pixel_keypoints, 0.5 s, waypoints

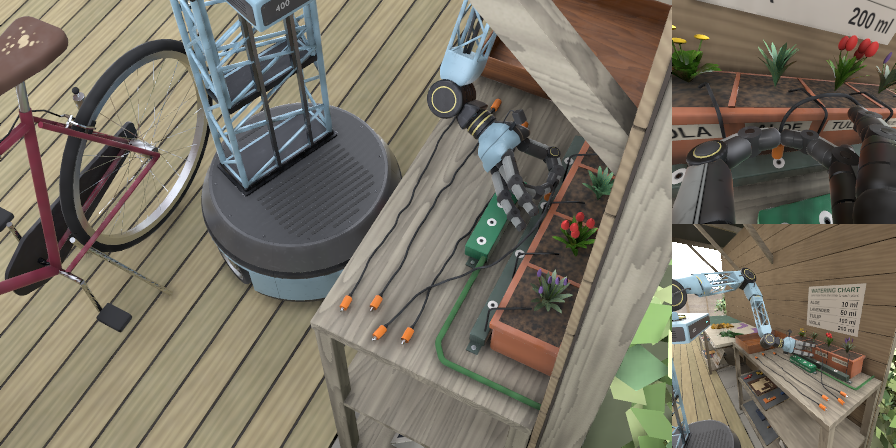R 431 -71 1708, 69 69 -21, -70 56 -45, 0, tips 0 -16 159, 30 92 177, 0 4 161, -30 93 177. Camera 1506, -8 -55 -83

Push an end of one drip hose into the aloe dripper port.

R668396506714451506708459506t500511494i500501500m500485490r500501499
